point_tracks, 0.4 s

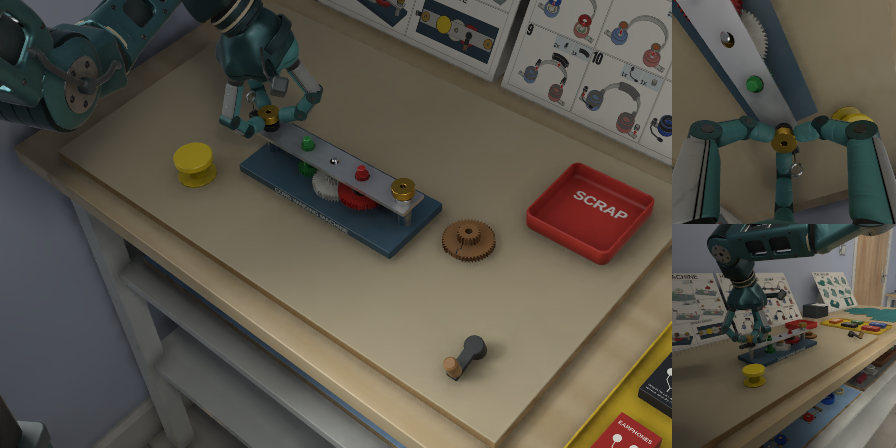R -83 -130 1263, 10 68 72, -98 -5 18, 23, tips 0 -20 135, 18 10 135, -16 9 135. Base. Camera 894, -9 -68 -72
0: (254.3, 42.0, 1.176)
1: (285.9, 120.2, 1.259)
2: (252.5, 119.0, 1.267)
3: (0.000, -0.020, 0.135)
4: (0.018, 0.010, 0.135)
5: (-0.016, 0.009, 0.135)
base: (0.000, 0.000, 0.000)

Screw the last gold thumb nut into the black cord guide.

0: (254.3, 41.6, 1.177)
1: (274.5, 124.7, 1.256)
2: (263.8, 113.9, 1.273)
3: (0.000, -0.013, 0.131)
4: (0.008, 0.005, 0.129)
5: (-0.007, 0.004, 0.128)
